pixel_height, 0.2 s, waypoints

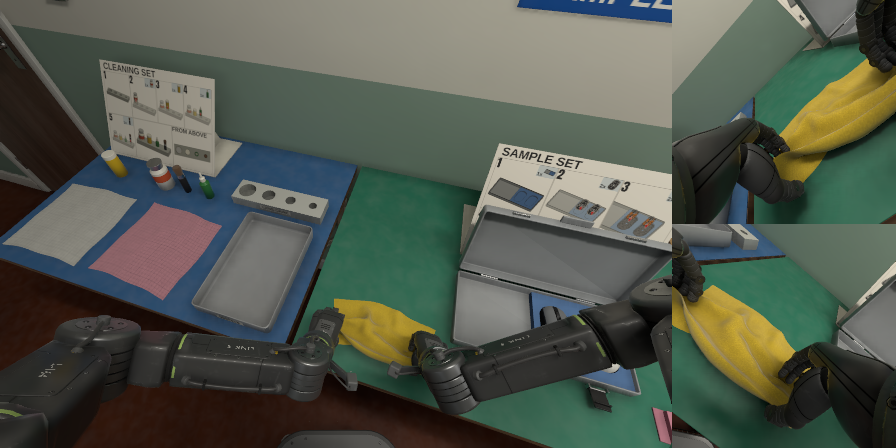R 163 698 177, -14 99 -10, 27 14 95, 37, tips 12 15 104, 18 64 105, 3 64 105, -11 64 102, -23 66 92. L -4 703 232, 4 99 13, -29 14 -95, 37, tips 13 -15 105, 18 -64 105, 3 -64 105, -10 -65 102, -23 -66 92. Base. Head 0 52. Camera 728, 0 79 61, 100 0 0

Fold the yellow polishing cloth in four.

R414358057500500500501t500500500i500500500m500500500r500500500l500500500 L332331052500500500500t500500500i500500500m500500500r500500500l500501500 B500500500 E499500
